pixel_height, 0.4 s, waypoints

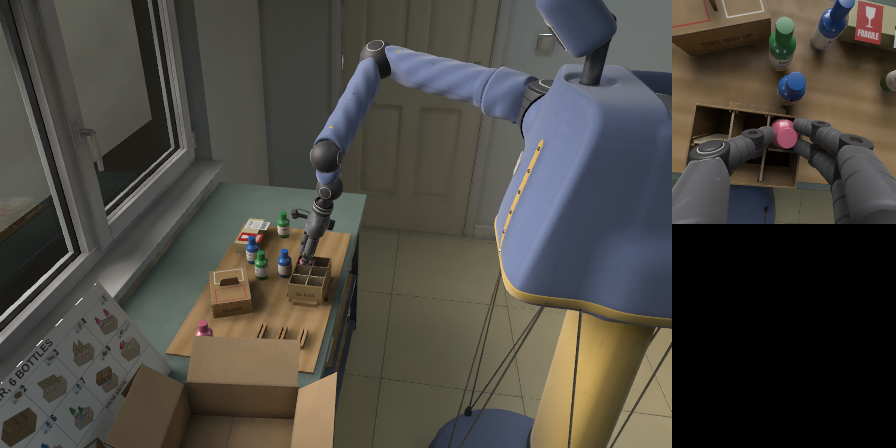R -84 956 1396, -28 96 11, 10 -8 99, 23, tips 0 -23 176, 15 21 178, -15 23 179. Base. Camera 1060, 0 52 86, 100 -1 0

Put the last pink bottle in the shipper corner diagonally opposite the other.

R303242150500499500501t500500500i500500500m500499499
